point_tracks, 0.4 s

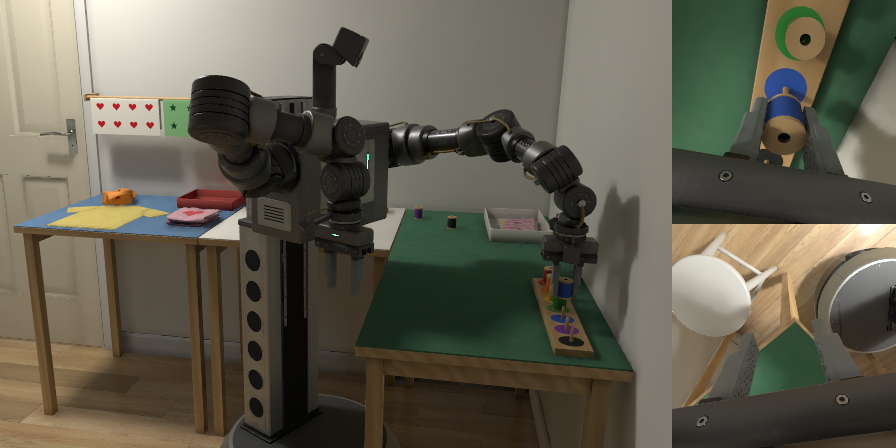R 14 120 1237, -1 97 25, -76 -17 63, 51. L 508 148 1402, -1 97 25, 98 6 -17, 31. Base. Camera 1332, 1 -97 -25
0: (343.3, 225.0, 1.208)
1: (356.4, 288.5, 1.215)
2: (328.8, 280.2, 1.259)
10: (569.3, 237.6, 1.372)
11: (575.5, 290.5, 1.398)
12: (551.7, 288.7, 1.407)
base: (0.000, 0.000, 0.000)

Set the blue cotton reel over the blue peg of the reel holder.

0: (343.2, 224.8, 1.208)
1: (356.3, 288.3, 1.215)
2: (328.7, 280.0, 1.260)
10: (569.4, 239.1, 1.372)
11: (574.0, 291.7, 1.399)
12: (554.3, 290.4, 1.406)
